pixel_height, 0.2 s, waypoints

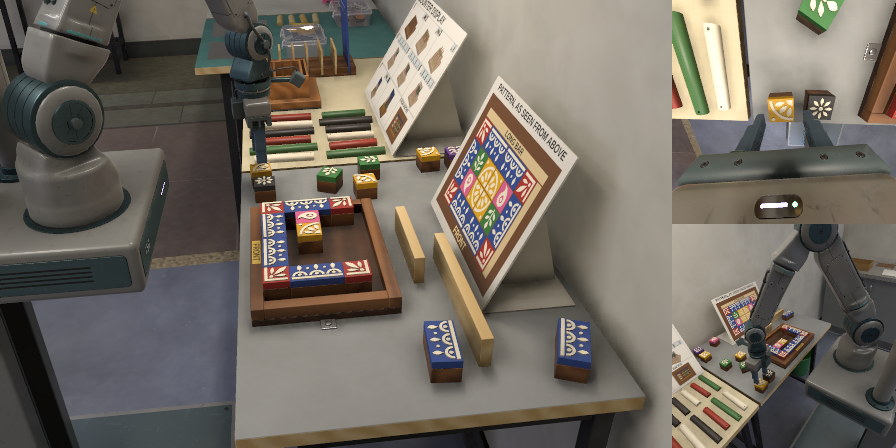R -171 563 1228, 0 100 0, 23 0 -97, 52. Base. Camera 640, -1 52 86, 100 3 0

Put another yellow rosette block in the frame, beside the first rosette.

R258149077500503500500 B500500500
